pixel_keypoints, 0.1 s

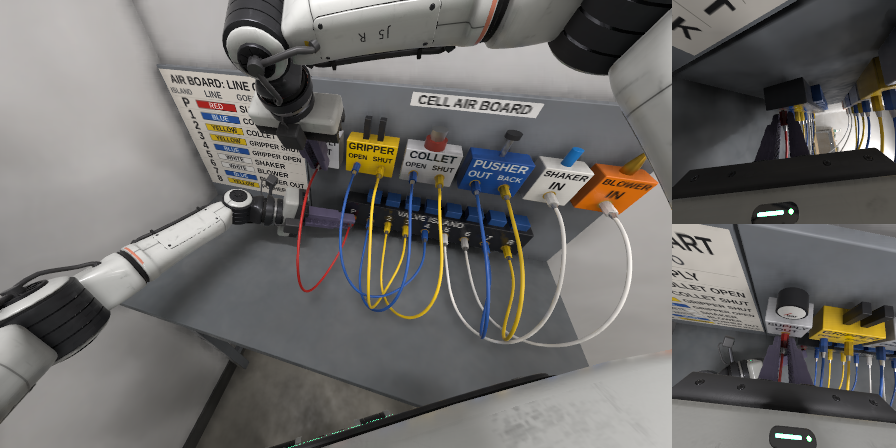R -35 -128 473, 15 22 96, 96 20 -20, 13. L 30 -6 580, 94 12 32, 33 -57 -75, 13. Base. Head -13 47. Camera 485, 0 -68 -73

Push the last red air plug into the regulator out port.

R469347528480400520489401526 L466480517513485525510492508
